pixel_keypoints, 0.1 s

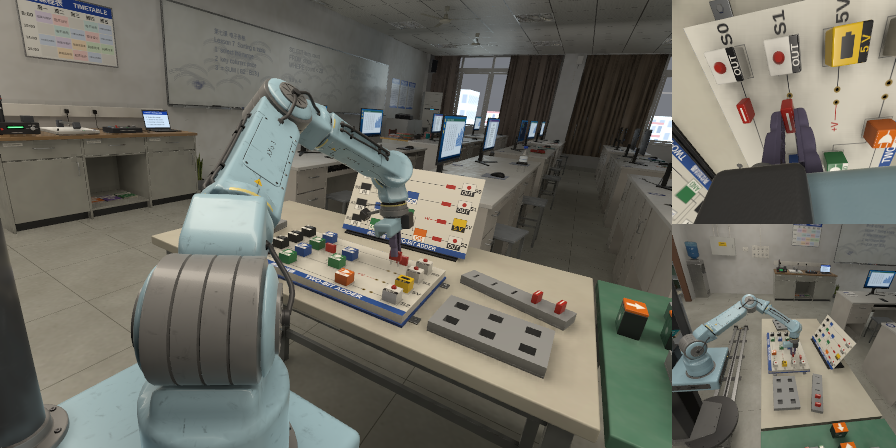R 151 65 896, 10 97 22, -50 25 -83, 11. Base. Camera 415, 7 -95 -31

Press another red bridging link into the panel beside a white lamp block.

R555473507559541500556545510 B500500500
